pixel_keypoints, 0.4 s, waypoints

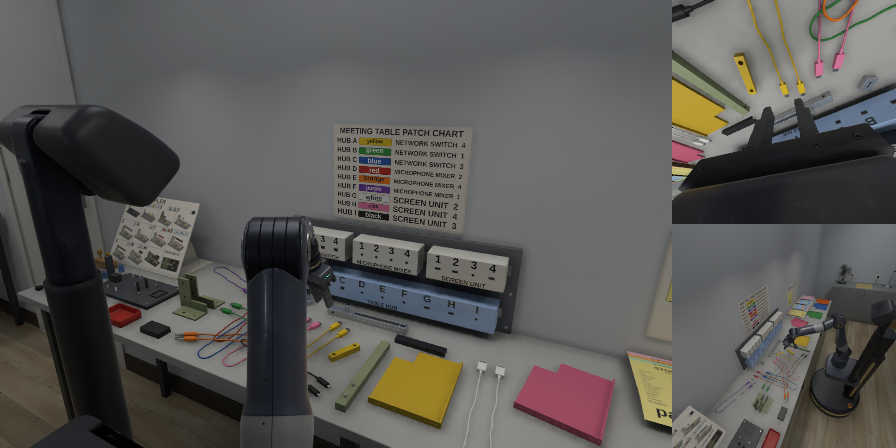R -34 202 1048, 26 81 52, -72 -20 66, 32. Base. Camera 640, -1 -96 -29

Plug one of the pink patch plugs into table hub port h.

R446576621471618618462609618
